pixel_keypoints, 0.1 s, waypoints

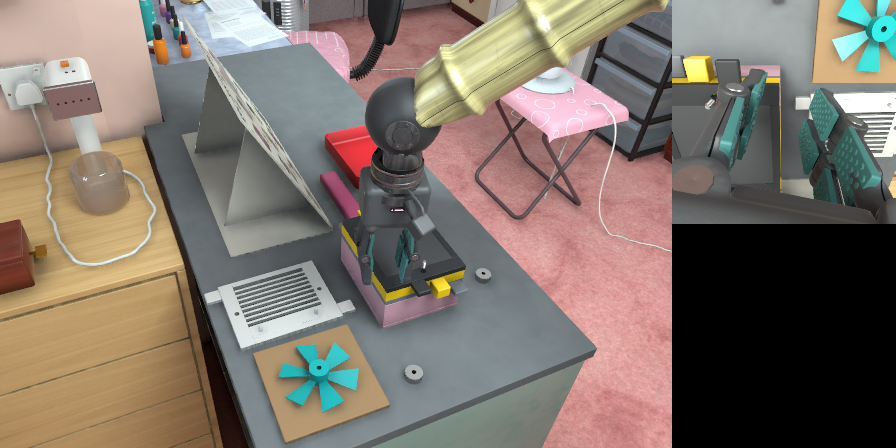R 67 53 806, -4 75 66, -99 4 -10, 40. Base. Camera 705, 2 -76 -65

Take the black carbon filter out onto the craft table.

R605450481614546490570564473 B500500500
